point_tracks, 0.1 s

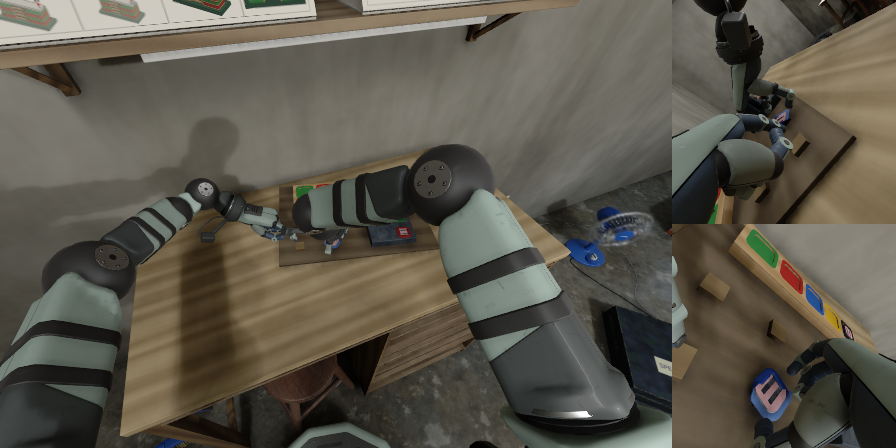R -7 44 722, 1 67 74, 28 -71 64, 34, tips 13 8 93, 13 71 93, 5 37 63, -8 34 55. L -152 39 705, 26 66 71, -96 21 16, 0, tips 27 -65 79, 24 -92 102, 5 -34 54, -8 -32 49. Base. Head -8 48. Camera 589, 0 -67 -75
0: (331.1, 206.7, 0.634)
1: (329.2, 247.5, 0.705)
2: (335.1, 232.2, 0.739)
3: (0.013, 0.008, 0.093)
4: (0.013, 0.071, 0.093)
5: (0.005, 0.037, 0.063)
6: (-0.008, 0.034, 0.055)
10: (253.1, 205.4, 0.621)
11: (271.7, 239.2, 0.707)
12: (279.0, 237.6, 0.704)
13: (0.027, -0.065, 0.079)
14: (0.024, -0.092, 0.102)
15: (0.005, -0.034, 0.054)
16: (-0.008, -0.032, 0.049)
base: (0.000, 0.000, 0.000)
head: (-0.139, 0.837)

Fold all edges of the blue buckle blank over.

0: (328.6, 209.0, 0.634)
1: (326.9, 247.5, 0.711)
2: (334.8, 233.4, 0.740)
3: (0.013, 0.010, 0.092)
4: (0.013, 0.068, 0.092)
5: (0.005, 0.037, 0.061)
6: (-0.008, 0.034, 0.054)
10: (252.7, 205.5, 0.621)
11: (271.3, 239.3, 0.707)
12: (278.6, 237.7, 0.704)
13: (0.027, -0.065, 0.080)
15: (0.005, -0.034, 0.055)
